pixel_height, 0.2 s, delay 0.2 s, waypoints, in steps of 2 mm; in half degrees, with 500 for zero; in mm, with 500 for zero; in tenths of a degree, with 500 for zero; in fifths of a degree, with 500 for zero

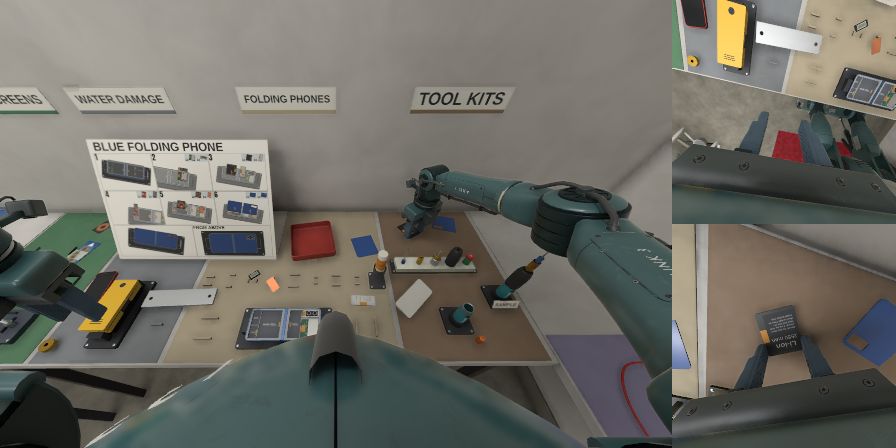R 254 544 491, 0 100 1, 87 0 49, 47. L -385 330 137, 1 100 0, 100 -1 1, 43. Base. Head 0 46. Camera 1360, 0 72 69, 100 0 0

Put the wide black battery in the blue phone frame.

R419214446499500500490 L077310515500500500501 B500500500 E501500
